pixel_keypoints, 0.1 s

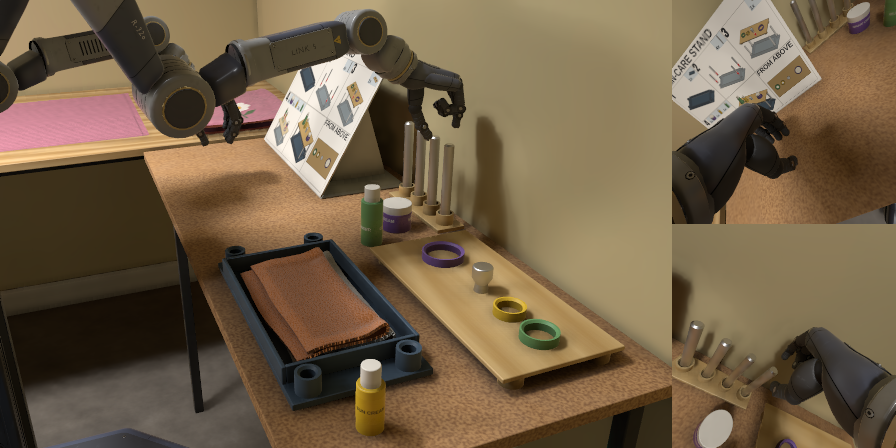R 182 -167 1168, 25 84 49, 89 -39 22, 25, tips 15 19 124, 16 74 125, 6 44 74, -10 40 67, -22 39 60. L -241 -175 1381, 0 91 41, -93 15 -32, 34, tips 15 -22 125, 21 -71 125, 4 -72 125, -13 -72 122, -28 -74 109. Base. Camera 521, -1 -91 -41

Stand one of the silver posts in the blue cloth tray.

R593256501594364500618348501t500502500i500499500m500500500r500500500l500500500 L377283500370373501393368499t500500500i500500501m500499501r500500500l500500500 B500500500
